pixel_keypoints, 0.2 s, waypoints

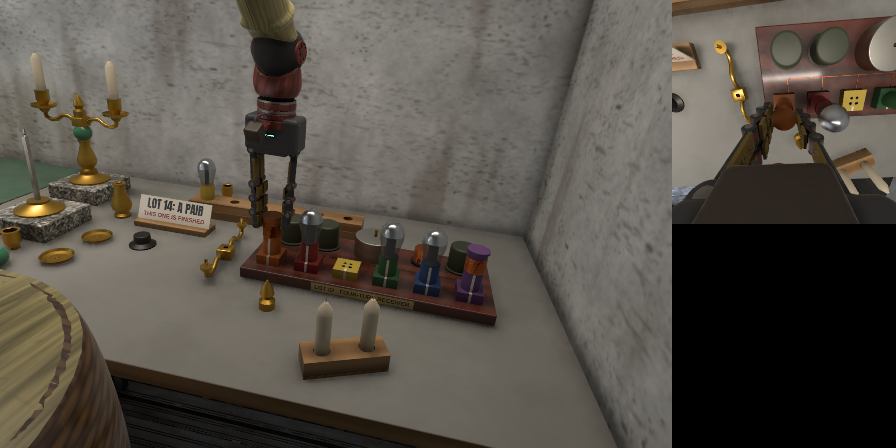R -113 -15 777, -9 91 40, 97 18 -18, 35. Camera 423, 8 -91 -40

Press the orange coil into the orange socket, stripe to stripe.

R439389502419481503454491500
